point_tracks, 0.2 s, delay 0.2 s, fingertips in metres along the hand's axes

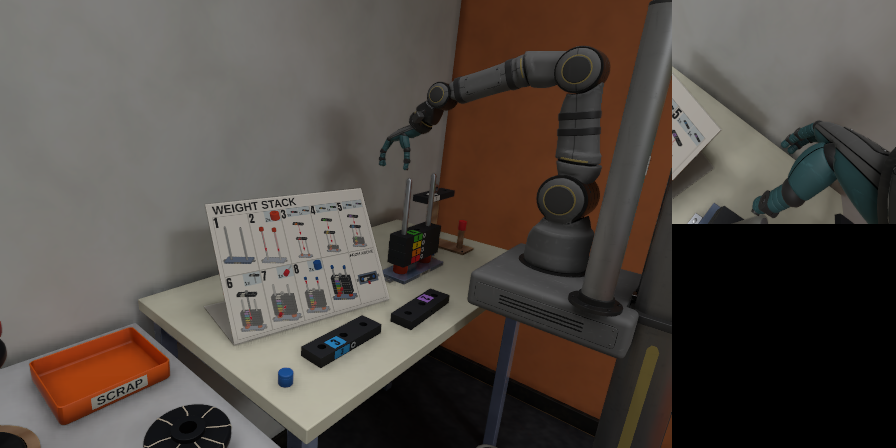R 159 -165 1199, -16 97 18, -69 -24 68, 69, tips 12 -2 104, 17 80 106, 3 81 105. Base. Camera 515, 5 -95 -30
0: (400.8, 118.6, 1.177)
1: (405.8, 165.3, 1.169)
2: (380.3, 160.5, 1.230)
3 thumb: (0.012, -0.002, 0.104)
4 index: (0.017, 0.080, 0.106)
5 middle: (0.003, 0.081, 0.105)
base: (0.000, 0.000, 0.000)

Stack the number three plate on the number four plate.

0: (394.2, 125.0, 1.144)
1: (399.1, 173.1, 1.136)
2: (373.4, 167.8, 1.197)
3 thumb: (0.012, -0.002, 0.105)
